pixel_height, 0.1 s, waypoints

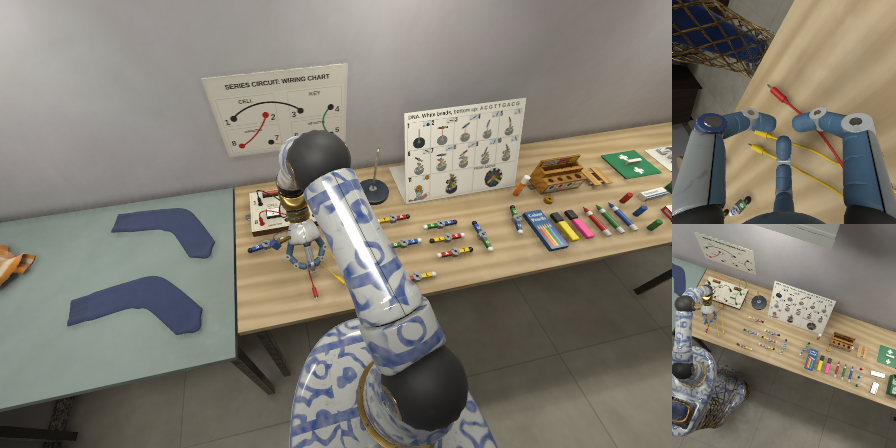R -69 758 415, 18 82 -54, -26 57 78, 21, tips 0 -18 132, 16 9 132, -16 9 132. Base. Head -14 53. Camera 813, 0 80 60, 100 0 0

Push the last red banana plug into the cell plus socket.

R313285021500499500501t500500500i500500500m500500500 B500500500 E500499
